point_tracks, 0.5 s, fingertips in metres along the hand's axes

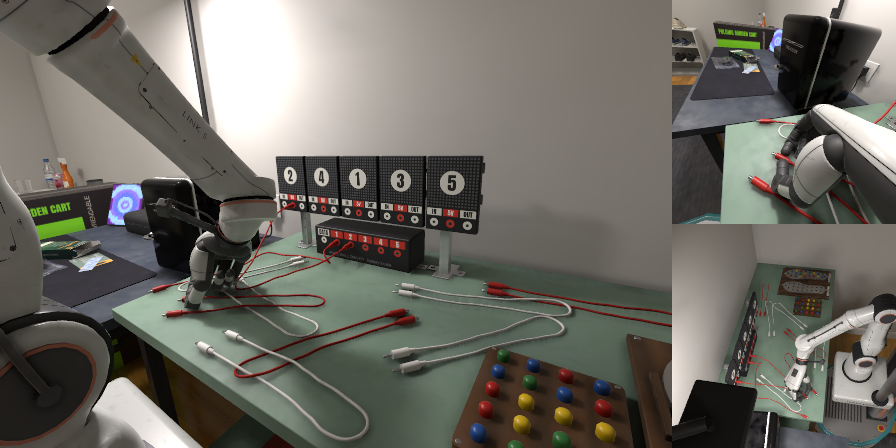R -296 160 660, -38 92 12, -31 -25 92, 0, tips 25 51 154, 26 79 156, 9 62 104, -14 57 93, -30 56 84. Base. Camera 1097, -6 -96 -28
0: (209.5, 247.7, 0.645)
1: (189.6, 303.5, 0.651)
2: (190.6, 298.9, 0.669)
3 thumb: (0.025, 0.051, 0.154)
4 index: (0.026, 0.079, 0.156)
5 middle: (0.009, 0.062, 0.104)
6 ring: (-0.014, 0.057, 0.093)
7 little: (-0.030, 0.056, 0.084)
base: (0.000, 0.000, 0.000)

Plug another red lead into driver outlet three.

0: (209.5, 248.7, 0.645)
1: (189.5, 304.4, 0.650)
2: (190.4, 299.7, 0.669)
3 thumb: (0.025, 0.059, 0.151)
4 index: (0.027, 0.072, 0.153)
5 middle: (0.009, 0.062, 0.095)
6 ring: (-0.014, 0.058, 0.085)
7 little: (-0.030, 0.058, 0.077)
